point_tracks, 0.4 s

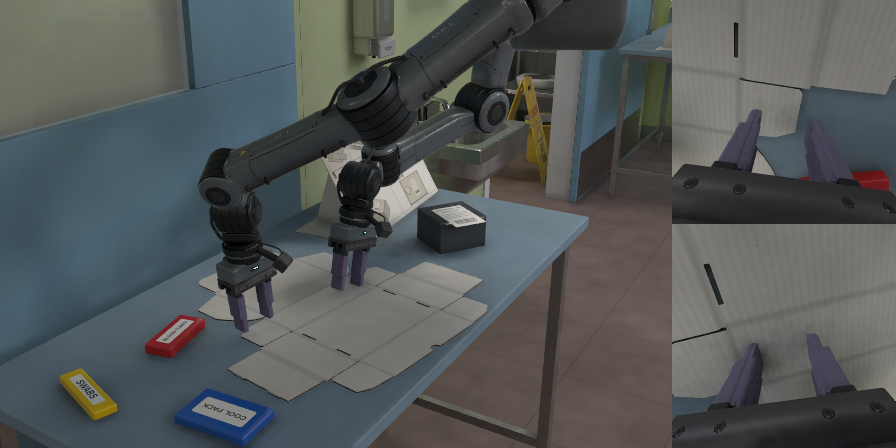R 23 116 1611, -12 97 22, -66 9 -74, 48. L -148 167 1426, 9 90 42, -70 36 -61, 48. Base. Camera 1574, -2 -93 -37
0: (353.9, 222.9, 1.584)
1: (357.3, 277.7, 1.636)
2: (335.4, 282.6, 1.585)
10: (243.5, 256.9, 1.375)
11: (238.2, 324.2, 1.406)
12: (267.1, 307.8, 1.447)
base: (0.000, 0.000, 0.000)

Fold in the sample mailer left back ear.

0: (354.4, 225.9, 1.587)
1: (357.8, 280.6, 1.639)
2: (336.0, 285.4, 1.588)
10: (245.2, 269.3, 1.384)
11: (239.1, 335.8, 1.414)
12: (268.4, 319.6, 1.456)
